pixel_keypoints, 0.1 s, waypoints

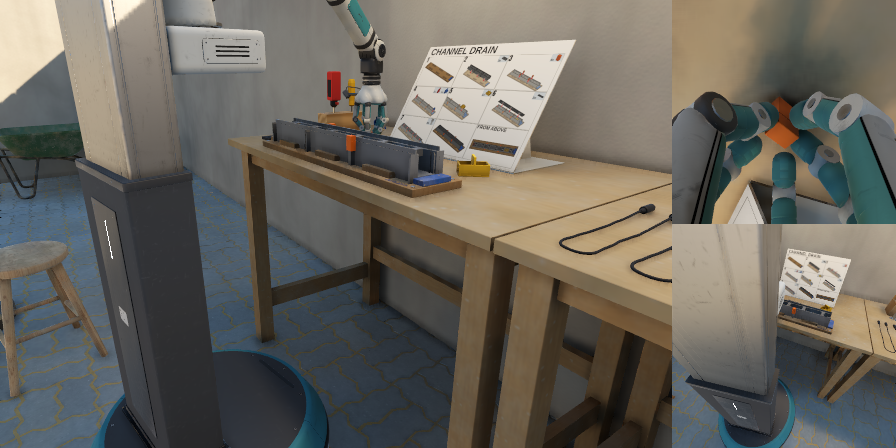R 117 -313 1491, 1 94 34, 100 -2 3, 22, tips 0 -20 147, 19 -6 147, 7 11 148, -14 19 147, -23 -8 147. Base. Camera 1100, -1 -94 -34

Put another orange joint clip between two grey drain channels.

R534305500529360500538360499t500507497i500500500m497494497r500500500l499500500 B501500500
